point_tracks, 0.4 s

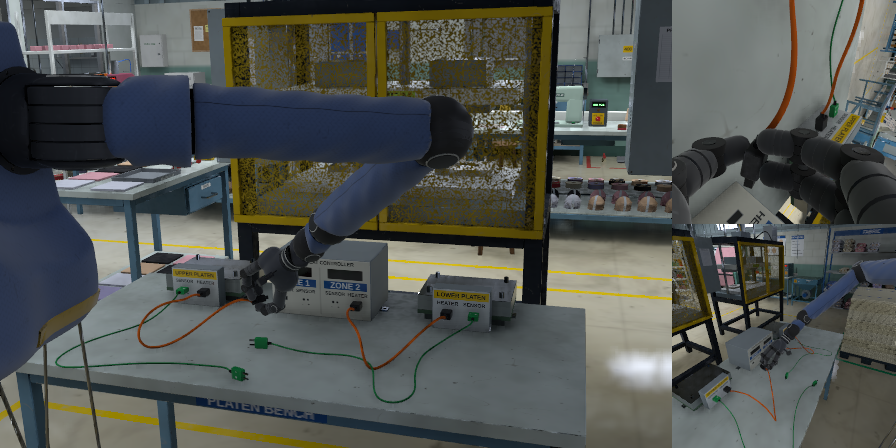R -210 168 1827, -58 46 67, -57 -82 8, 9, tips 0 -43 174, 15 -12 158, -15 -10 161. Base. Camera 700, -3 -97 -24
0: (275.6, 270.3, 1.747)
1: (253.6, 295.6, 1.826)
2: (247.0, 285.8, 1.828)
3: (0.000, -0.043, 0.174)
4: (0.015, -0.012, 0.158)
5: (-0.015, -0.010, 0.161)
base: (0.000, 0.000, 0.000)

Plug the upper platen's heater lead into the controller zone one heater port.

0: (297.6, 279.5, 1.783)
1: (263.8, 294.5, 1.852)
2: (260.3, 287.4, 1.850)
3: (0.000, -0.028, 0.171)
5: (-0.015, -0.021, 0.152)
